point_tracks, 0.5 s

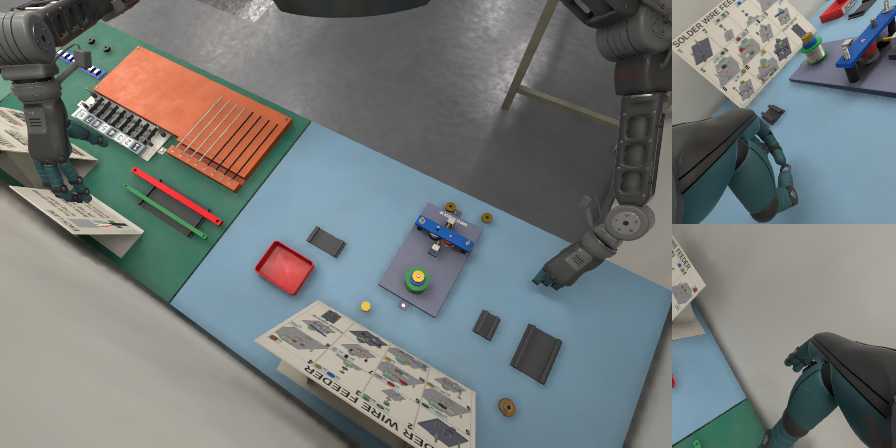R -449 -102 711, 10 40 91, -6 92 -40, 96, tips 15 -12 123, 21 106 124, 4 106 125, -13 107 122. L 499 124 918, 7 43 90, 82 -54 20, 3, tips 18 -33 107, 19 -58 108, 7 -45 64, -10 -42 57. Base. Camera 974, -10 -40 -91
0: (39.7, 127.0, 0.602)
1: (101.1, 141.7, 0.734)
2: (81.4, 195.8, 0.688)
3: (0.015, -0.012, 0.123)
4: (0.021, 0.106, 0.124)
5: (0.004, 0.106, 0.125)
6: (-0.013, 0.107, 0.122)
10: (567.9, 257.3, 0.811)
11: (547.8, 272.4, 0.921)
12: (540.8, 278.0, 0.916)
13: (0.018, -0.033, 0.107)
14: (0.019, -0.058, 0.108)
15: (0.007, -0.045, 0.064)
16: (-0.010, -0.042, 0.057)
base: (0.000, 0.000, 0.000)

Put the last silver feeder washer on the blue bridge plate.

10: (521.1, 233.2, 0.803)
11: (506.0, 252.4, 0.912)
12: (498.0, 254.5, 0.911)
13: (0.018, -0.036, 0.104)
14: (0.019, -0.055, 0.106)
16: (-0.010, -0.041, 0.058)
